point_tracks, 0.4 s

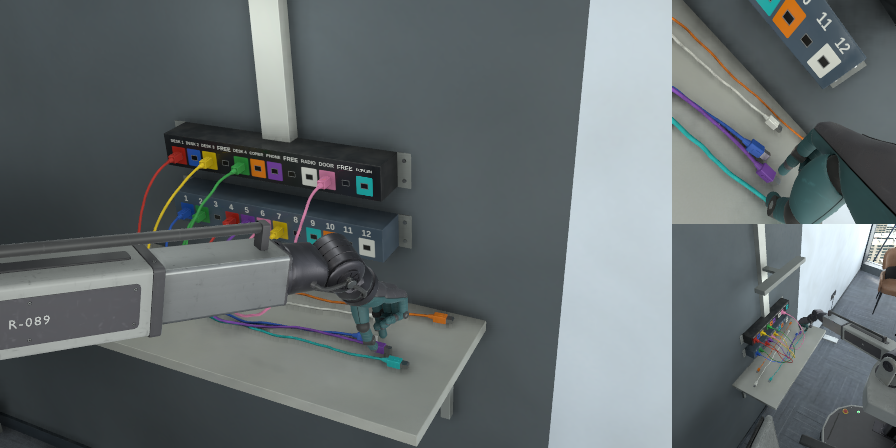R 71 191 1323, 17 91 39, 46 -42 78, 9, tips 15 28 122, 15 67 123, 6 36 87, -9 31 78, -18 32 70. Base. Camera 820, -5 -89 -46
0: (366.6, 273.5, 1.277)
1: (373.6, 340.6, 1.312)
2: (380.7, 331.6, 1.334)
3: (0.015, 0.028, 0.122)
4: (0.015, 0.067, 0.123)
5: (0.006, 0.036, 0.087)
6: (-0.009, 0.031, 0.078)
7: (-0.018, 0.032, 0.070)
base: (0.000, 0.000, 0.000)

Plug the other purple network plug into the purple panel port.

0: (356.1, 273.4, 1.304)
1: (373.2, 339.2, 1.332)
2: (379.3, 331.4, 1.351)
3: (0.015, 0.030, 0.122)
4: (0.016, 0.065, 0.122)
5: (0.006, 0.035, 0.087)
7: (-0.018, 0.032, 0.071)
